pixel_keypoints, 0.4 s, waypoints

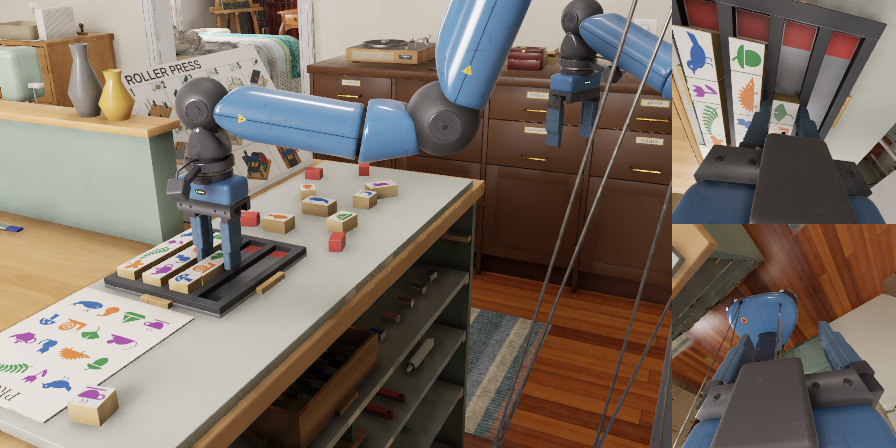R 464 -175 1348, 3 93 37, 81 -24 54, 94. L -172 47 999, 3 93 37, 88 16 -46, 39. Base. Camera 456, -3 -93 -37

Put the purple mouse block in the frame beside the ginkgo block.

R738276500 L376416497400538497367528497 B500500500
